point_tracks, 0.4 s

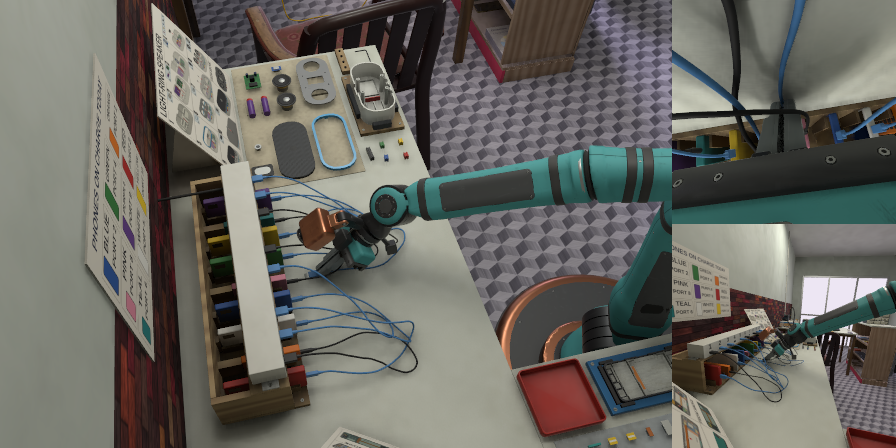R -28 99 1289, -66 61 43, 33 76 -56, 3. Camera 1964, -3 -59 -81
0: (359.5, 235.0, 1.237)
1: (320.6, 263.8, 1.295)
2: (324.0, 272.2, 1.282)

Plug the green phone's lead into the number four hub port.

0: (360.1, 234.9, 1.237)
1: (319.8, 260.1, 1.300)
2: (326.1, 275.7, 1.276)
